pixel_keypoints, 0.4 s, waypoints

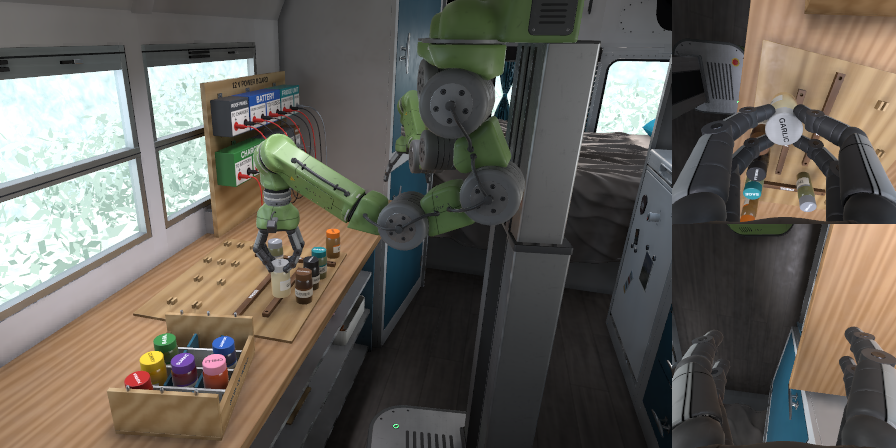R 251 -164 1692, 0 93 36, -99 -5 11, 126, tips 18 -74 147, 18 74 147, -18 74 147, -18 -74 147. L -129 91 1103, -1 93 37, -100 -4 7, 18, tips 19 17 146, 18 -17 146, -18 -17 146, -18 17 146. Base. Camera 634, 0 -93 -37

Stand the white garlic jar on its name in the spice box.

R571379499590430500549428500r500500500 L404469431402548433413548434t499483493i500525489m500525489r500476489 B500500500
